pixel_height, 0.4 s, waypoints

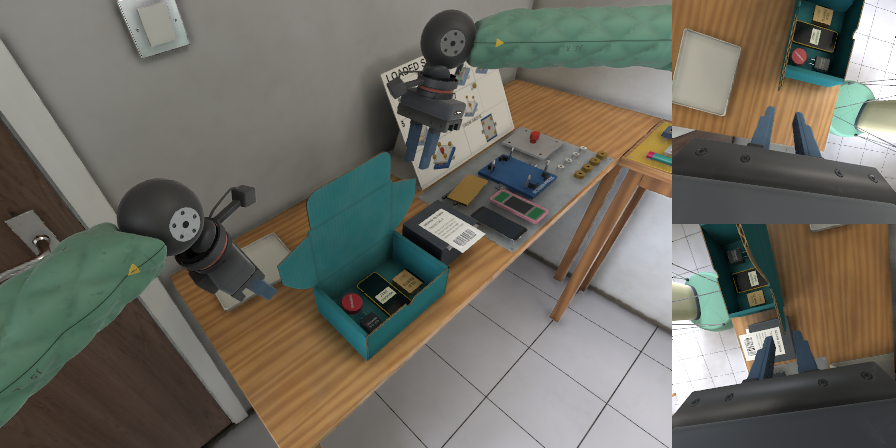R 122 411 610, -21 96 -18, -63 1 77, 26. L -156 454 359, 30 92 24, 64 -1 -77, 26. Base. Camera 639, -6 68 73, 100 9 0

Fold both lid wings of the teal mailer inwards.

R417157229 L257275190497500503500 B500500500
